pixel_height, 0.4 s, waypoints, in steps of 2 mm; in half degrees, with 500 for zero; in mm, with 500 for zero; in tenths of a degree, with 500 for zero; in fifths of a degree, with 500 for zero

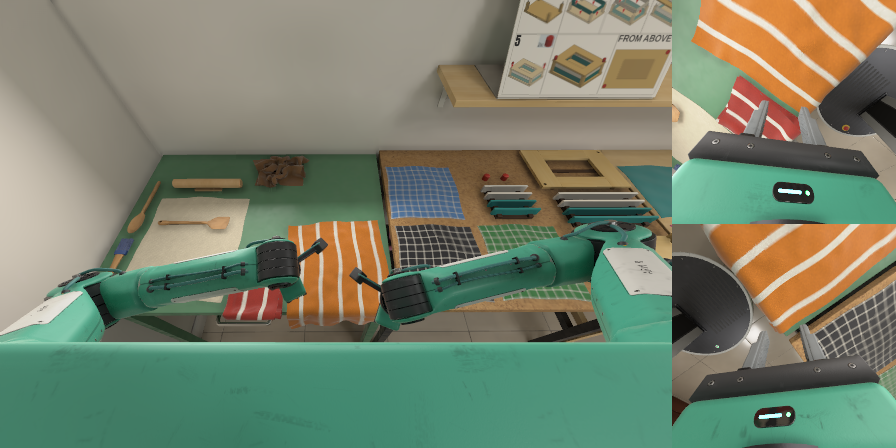R 124 640 205, 2 97 26, 36 -25 90, 46. L -112 623 254, -4 97 23, 44 23 -87, 46. Base. Head 0 55. Camera 1506, 0 82 57, 100 0 0

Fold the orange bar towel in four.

R371296434486539510500 L299244445484451489500 B500500500
